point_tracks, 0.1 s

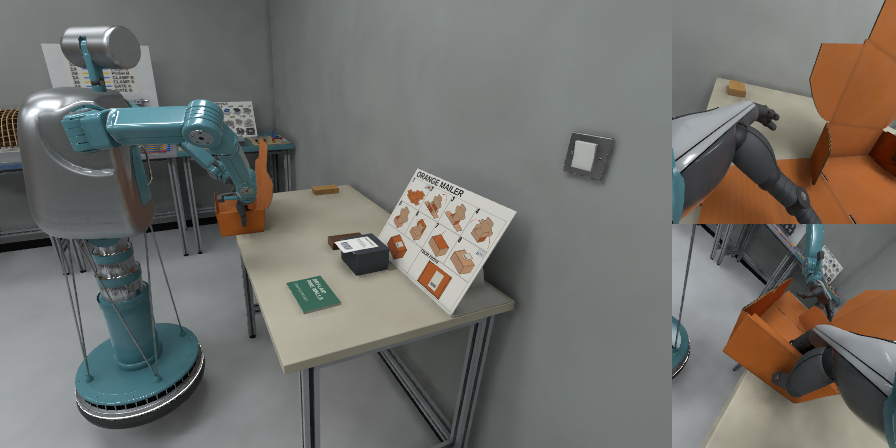R -335 -3 1369, -2 90 44, -27 -43 86, 3, tips 17 41 122, 24 58 125, 5 60 123. L -388 -135 1648, 33 76 -56, -94 21 -28, 96, tips 15 37 106, 21 -120 117, 4 -110 122. Base. Camera 1366, 1 -92 -40
0: (240.5, 191.4, 1.316)
1: (243.5, 223.5, 1.359)
2: (243.1, 220.8, 1.379)
3: (0.017, 0.041, 0.122)
4: (0.024, 0.058, 0.125)
5: (0.005, 0.060, 0.123)
10: (241.4, 173.8, 1.716)
11: (233.3, 194.9, 1.632)
12: (259.8, 190.0, 1.664)
13: (0.015, 0.037, 0.106)
14: (0.021, -0.120, 0.117)
15: (0.004, -0.110, 0.122)
base: (0.000, 0.000, 0.000)

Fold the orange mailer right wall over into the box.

0: (243.7, 191.4, 1.317)
1: (246.6, 223.3, 1.361)
2: (245.8, 221.0, 1.379)
3: (0.019, 0.066, 0.110)
4: (0.020, 0.039, 0.116)
5: (0.004, 0.053, 0.120)
10: (241.4, 173.8, 1.716)
11: (233.3, 194.9, 1.632)
12: (259.8, 190.1, 1.664)
14: (0.021, -0.130, 0.107)
15: (0.004, -0.128, 0.110)
